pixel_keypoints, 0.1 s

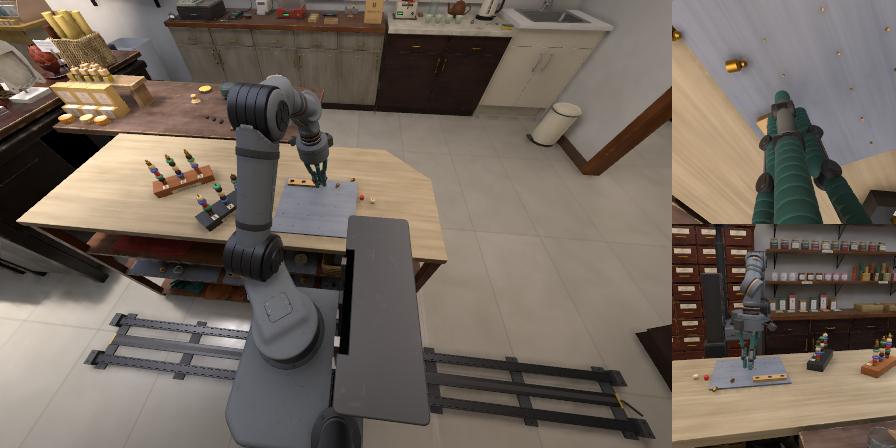R -60 -160 864, 9 52 85, 15 84 -52, 16. Camera 661, 0 -59 -81

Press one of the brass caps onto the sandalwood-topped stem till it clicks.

R460405466471433471472440479
